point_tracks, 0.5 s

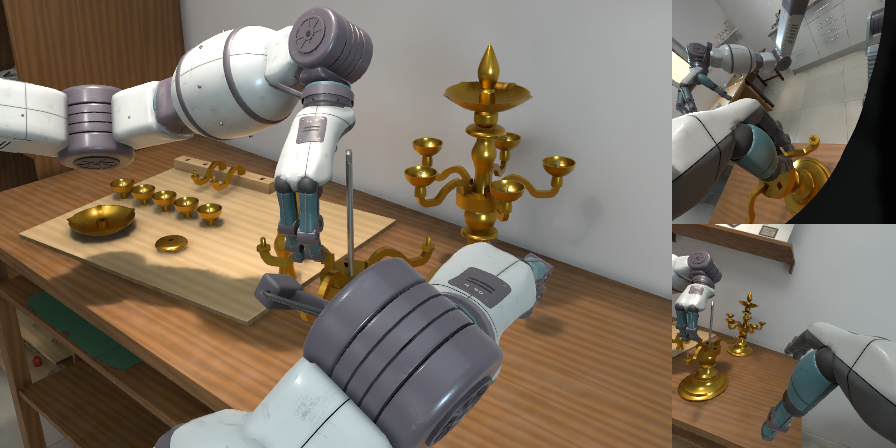R 105 108 675, 5 56 83, 64 -66 40, 119, tips 21 -14 152, 30 130 154, 6 130 155. L -33 25 1007, 7 91 40, 18 -41 90, 3, tips 22 -45 153, 34 -68 155, 9 -68 154. Base. Camera 664, -3 -91 -42
0: (472.6, 280.6, 0.576)
1: (410.7, 413.8, 0.647)
2: (505.7, 294.0, 0.703)
3: (0.021, -0.014, 0.152)
4: (0.030, 0.130, 0.154)
5: (0.006, 0.130, 0.155)
10: (300.4, 152.0, 0.959)
11: (310.8, 238.9, 1.017)
12: (306.9, 246.8, 0.996)
13: (0.022, -0.045, 0.153)
14: (0.034, -0.068, 0.155)
15: (0.009, -0.068, 0.154)
base: (0.000, 0.000, 0.000)

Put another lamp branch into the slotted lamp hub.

0: (472.4, 280.4, 0.576)
1: (410.6, 413.7, 0.647)
2: (505.5, 293.9, 0.703)
10: (300.6, 155.6, 0.961)
11: (310.7, 242.6, 1.018)
12: (307.4, 249.5, 1.000)
13: (0.023, -0.058, 0.149)
14: (0.032, -0.061, 0.153)
15: (0.009, -0.062, 0.151)
